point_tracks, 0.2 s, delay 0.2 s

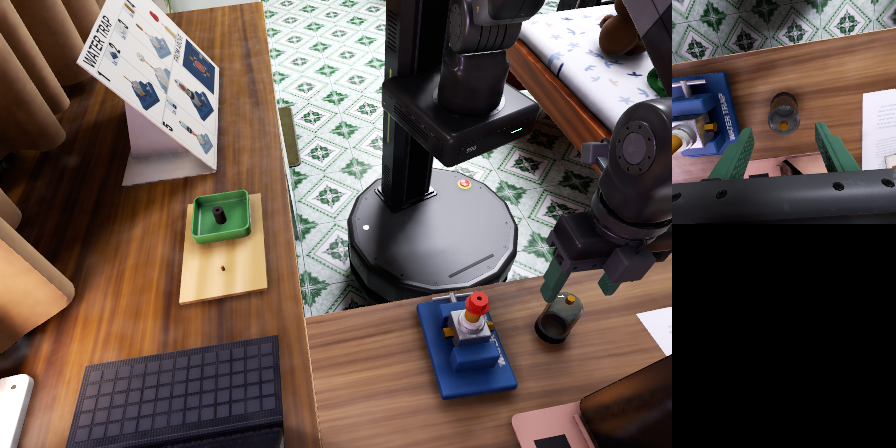R 302 79 537, 6 66 75, 99 -11 2, 64. Camera 1335, -6 -66 -75
0: (620.2, 222.5, 0.447)
1: (544.7, 290.4, 0.536)
2: (611.2, 282.4, 0.538)

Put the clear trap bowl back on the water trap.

0: (600.0, 252.6, 0.486)
1: (532.7, 311.0, 0.575)
2: (594.8, 303.5, 0.577)
